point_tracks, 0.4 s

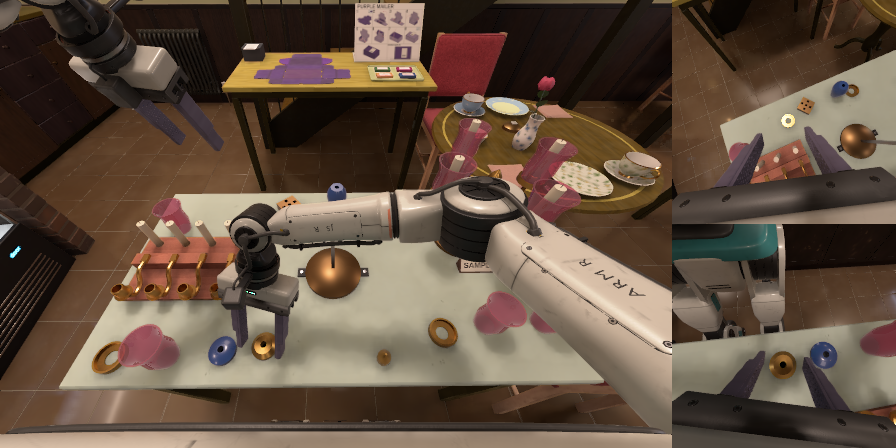R -148 237 480, -11 90 43, -97 -20 16, 69. L -269 -163 468, 10 32 94, 97 20 -17, 75. Base. Head 0 50. Camera 552, 0 -64 -77
0: (258.3, 296.5, 0.428)
1: (281.0, 349.4, 0.472)
2: (239.7, 336.8, 0.487)
10: (143.1, 84.7, 0.355)
11: (217.5, 141.6, 0.460)
12: (174.4, 134.8, 0.476)
base: (0.000, 0.000, 0.000)
head: (0.000, 0.872)

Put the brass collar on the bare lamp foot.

0: (260.4, 299.9, 0.439)
1: (282.3, 351.1, 0.483)
2: (241.9, 338.8, 0.498)
10: (143.1, 84.6, 0.355)
11: (217.5, 141.6, 0.460)
12: (174.4, 134.8, 0.476)
